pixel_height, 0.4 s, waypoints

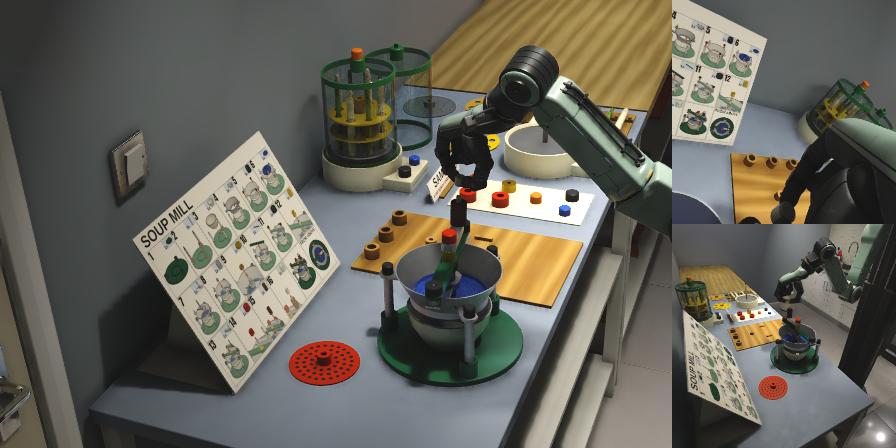R 160 802 1535, -4 100 2, -50 -4 87, 5, tips 23 38 128, 25 70 131, 8 54 76, -14 51 67. Base. Camera 1059, -3 49 87, 100 6 0

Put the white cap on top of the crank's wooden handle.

R463186258499500499495t500503499i501496498m500500500r500500500 B500500500
